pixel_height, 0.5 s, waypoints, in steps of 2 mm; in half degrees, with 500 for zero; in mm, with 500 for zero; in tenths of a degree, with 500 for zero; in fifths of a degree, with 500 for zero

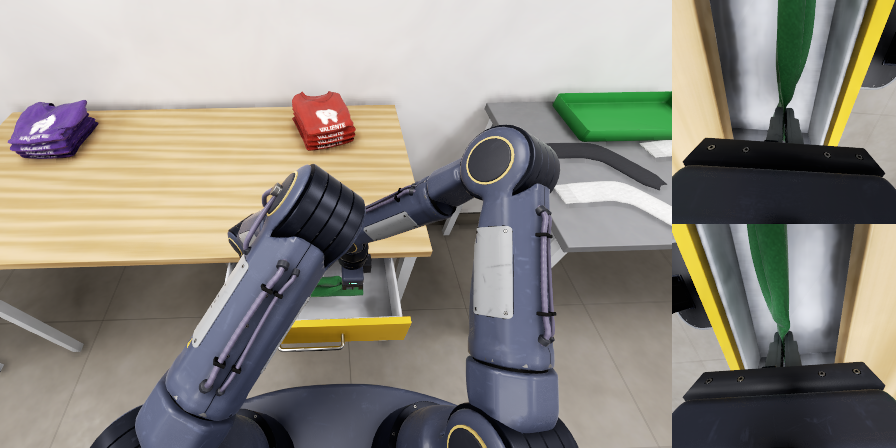R 36 749 393, 0 100 0, -3 0 100, 3. L -170 749 384, 0 100 1, 2 1 -100, 4. Base. Head -2 52. Camera 1556, 0 79 61, 100 0 0

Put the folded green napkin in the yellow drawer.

R347274380528501500498 L272277380529499501501 B500500500
